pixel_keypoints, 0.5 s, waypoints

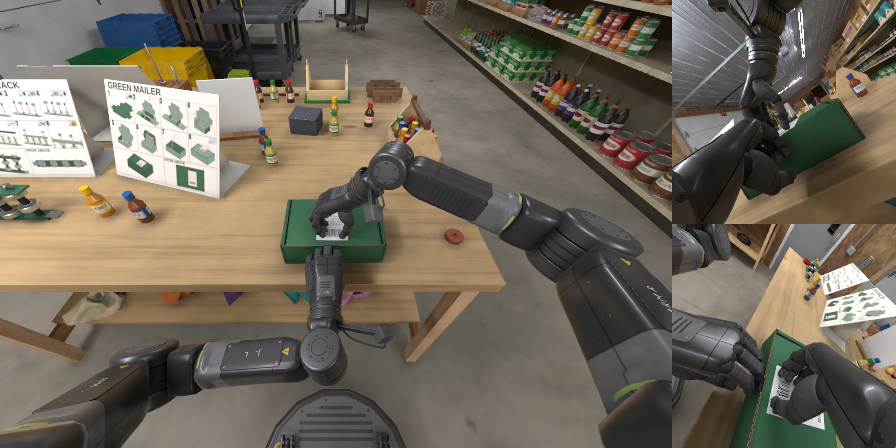R -8 21 587, 0 66 75, -98 -15 13, 30, tips 15 24 124, 21 70 125, 4 69 126, -12 70 122, -27 72 109. L -4 95 588, 3 -7 100, 5 100 7, 17, tips 15 -31 125, 21 -63 125, 4 -63 126, -13 -63 122, -28 -65 110. Base. Head 0 46. Camera 1382, 0 -67 -75

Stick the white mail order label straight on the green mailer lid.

R524426447542504428498482466t500471500i500529500m500530499r500529499l500523497 L474561403486574426488511418t500530500i500470501m500469500r500474501l501473498 B500500500
